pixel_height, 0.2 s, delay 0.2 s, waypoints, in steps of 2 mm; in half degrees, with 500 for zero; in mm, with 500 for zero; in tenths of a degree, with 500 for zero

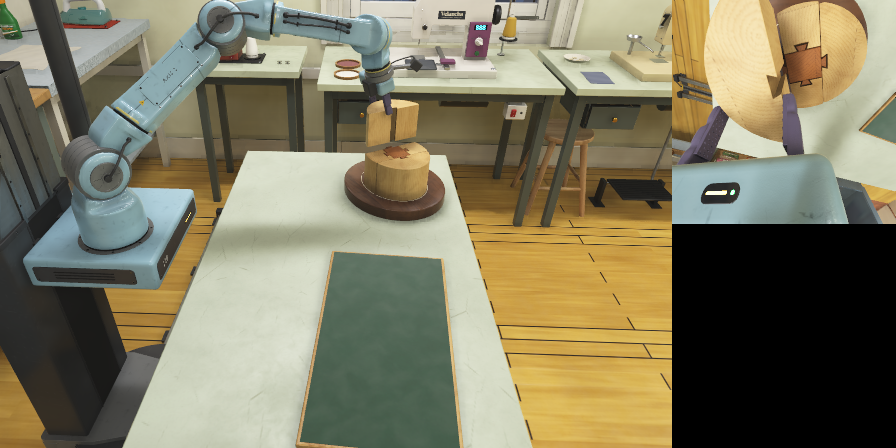R 130 479 1206, 27 96 13, 45 0 -89, 67. Base. Camera 1558, 0 57 82, 100 0 0

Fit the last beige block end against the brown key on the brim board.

R386109538501501500491 B500500500
